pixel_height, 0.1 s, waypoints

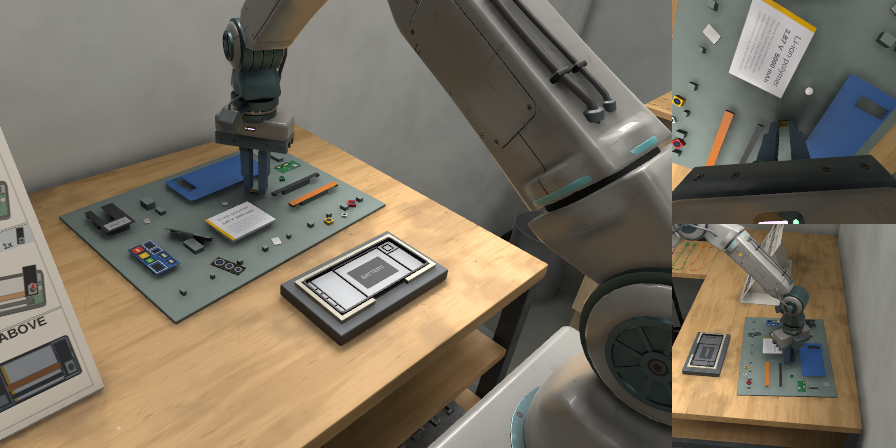R -98 454 770, 0 100 -1, -98 0 19, 13. Camera 479, 4 56 83, 100 -7 0

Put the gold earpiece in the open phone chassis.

R258177043501499500498
